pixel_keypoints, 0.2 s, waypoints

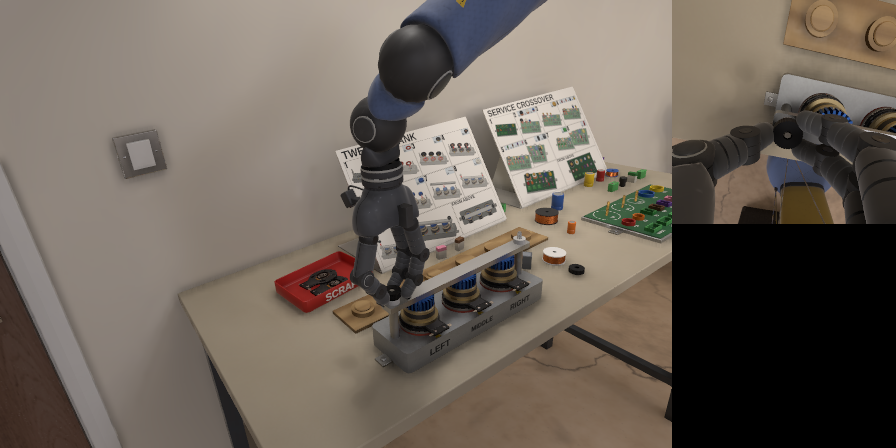R 88 103 706, 12 91 39, 76 -33 55, 17, tips 0 -20 175, 15 21 177, -15 19 177. Base. Camera 1382, -11 -91 -40

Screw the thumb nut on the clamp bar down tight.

R548492502547596513559591490t500532482i500473488m500476489 B500500500
